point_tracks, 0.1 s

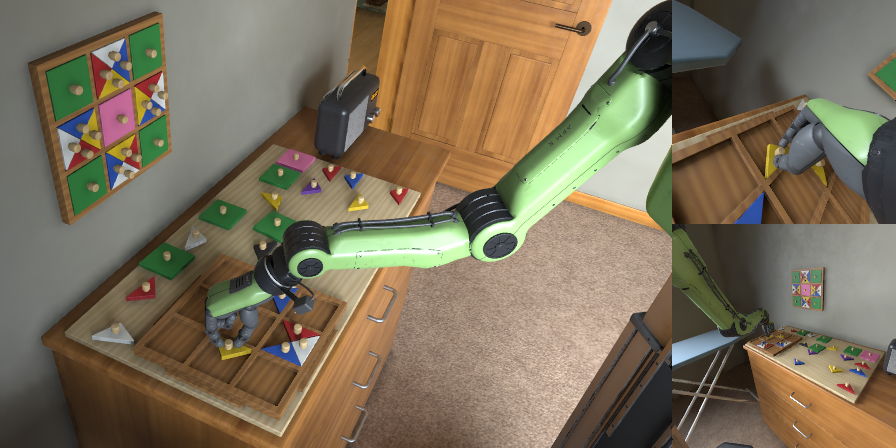R -177 191 955, -17 79 60, -98 -8 -16, 6, tips 15 31 124, 16 60 126, 6 44 71, -10 40 64. Base. Camera 802, 11 -78 -61
0: (231.2, 286.8, 0.884)
1: (234.7, 339.9, 0.958)
2: (218.9, 339.1, 0.953)
3: (0.015, 0.031, 0.124)
4: (0.016, 0.060, 0.126)
5: (0.006, 0.044, 0.071)
6: (-0.010, 0.040, 0.064)
base: (0.000, 0.000, 0.000)

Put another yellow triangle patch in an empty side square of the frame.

0: (231.9, 281.1, 0.880)
1: (237.3, 335.0, 0.954)
2: (217.5, 333.9, 0.949)
3: (0.015, 0.028, 0.124)
4: (0.015, 0.067, 0.126)
5: (0.006, 0.043, 0.072)
6: (-0.010, 0.040, 0.065)
